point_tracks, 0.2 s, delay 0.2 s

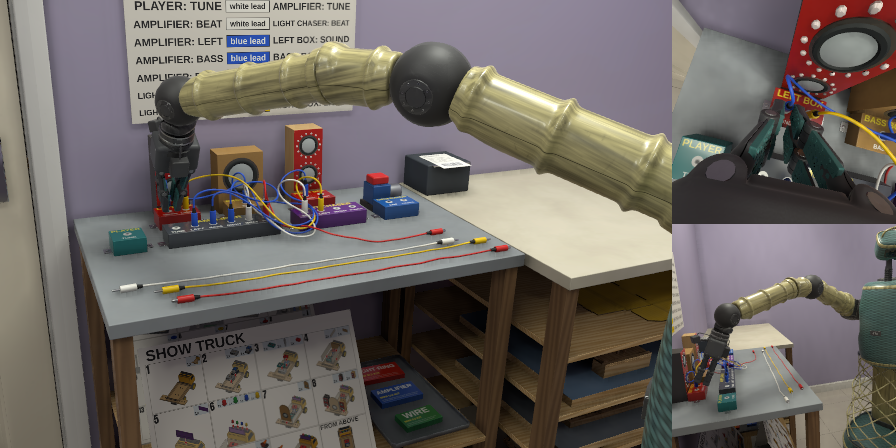R -327 -53 1395, -24 70 67, 91 -9 41, 11. Base. Camera 503, 3 -94 -34
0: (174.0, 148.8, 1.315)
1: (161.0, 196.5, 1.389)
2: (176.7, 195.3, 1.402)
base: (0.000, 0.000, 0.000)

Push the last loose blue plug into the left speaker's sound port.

0: (174.6, 154.4, 1.319)
1: (164.6, 201.6, 1.395)
2: (174.7, 200.7, 1.403)
